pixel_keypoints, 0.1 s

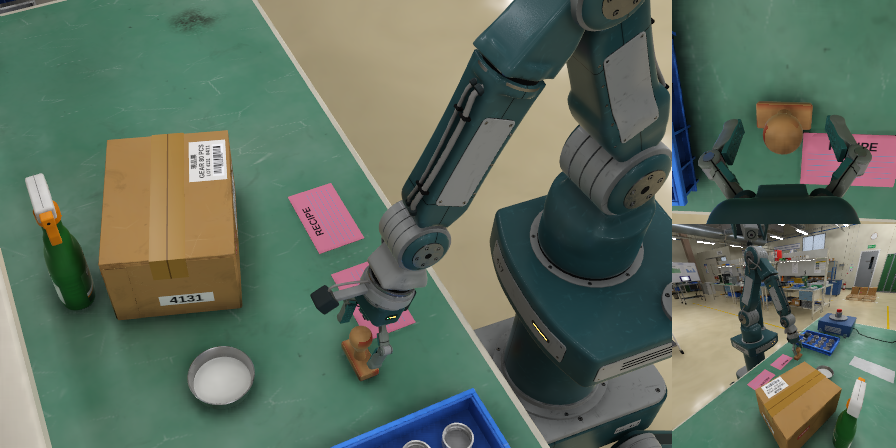R 29 159 1156, -33 73 59, -48 -67 57, 70. Camera 1038, 0 -64 -77

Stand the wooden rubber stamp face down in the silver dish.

R553583500537714500504639500
